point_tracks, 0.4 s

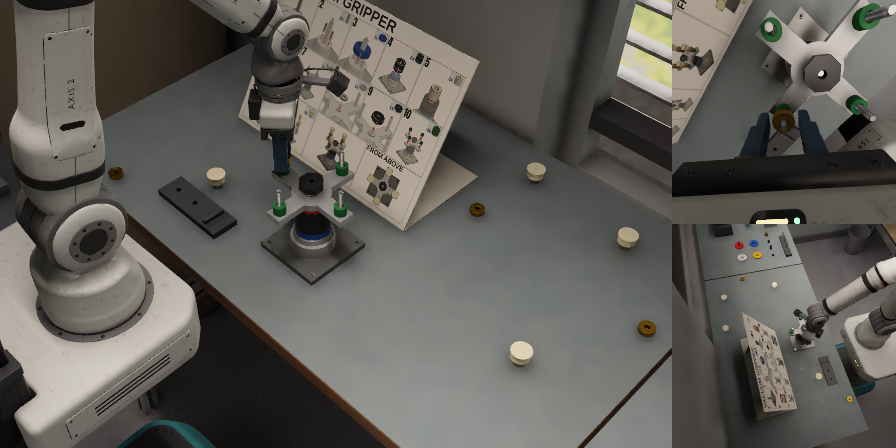R -82 -106 1390, -1 71 70, -6 70 -71, 33. Base. Camera 1068, 0 -70 -71
0: (278.7, 90.5, 1.305)
1: (283.3, 143.1, 1.409)
2: (279.9, 165.3, 1.371)
base: (0.000, 0.000, 0.000)

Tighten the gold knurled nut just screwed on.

0: (278.7, 90.5, 1.305)
1: (269.4, 146.5, 1.402)
2: (294.2, 161.4, 1.377)
